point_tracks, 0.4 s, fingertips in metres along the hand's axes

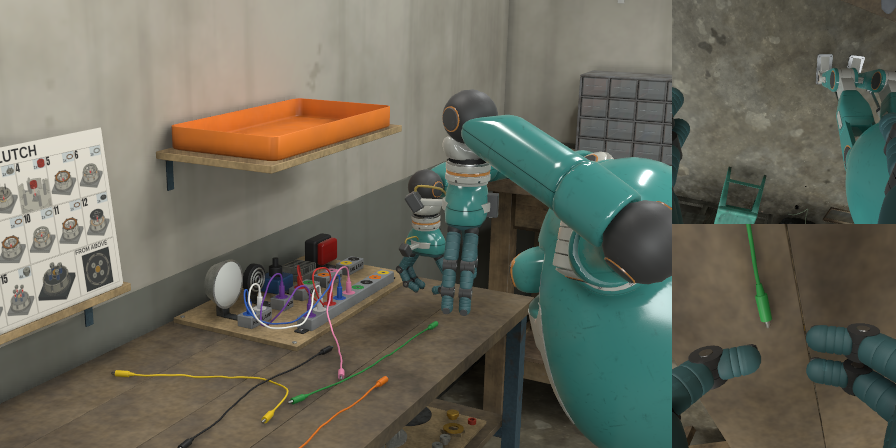R 195 146 2032, 4 95 30, -77 -16 61, 27, tips 0 -23 129, 12 21 131, -12 21 131. L 176 85 1311, 0 96 26, 26 -25 93, 126, tips 0 75 145, 12 -74 147, -12 -74 147. Base. Camera 752, 0 -96 -26
0: (425.3, 238.1, 1.996)
1: (435.2, 293.5, 2.018)
2: (417.0, 289.0, 2.046)
3 thumb: (0.000, -0.023, 0.129)
4 index: (0.012, 0.021, 0.131)
5 middle: (-0.012, 0.021, 0.131)
10: (465.9, 200.3, 1.280)
11: (469.6, 268.8, 1.379)
12: (455.0, 302.1, 1.243)
13 thumb: (0.000, 0.075, 0.145)
14 index: (0.012, -0.074, 0.147)
15 middle: (-0.012, -0.074, 0.147)
base: (0.000, 0.000, 0.000)

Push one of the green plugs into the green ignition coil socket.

0: (428.6, 251.5, 1.974)
1: (442.5, 304.1, 2.009)
2: (423.2, 299.9, 2.036)
5 middle: (-0.012, 0.022, 0.131)
10: (466.1, 200.1, 1.280)
11: (469.8, 268.6, 1.379)
12: (455.2, 302.0, 1.243)
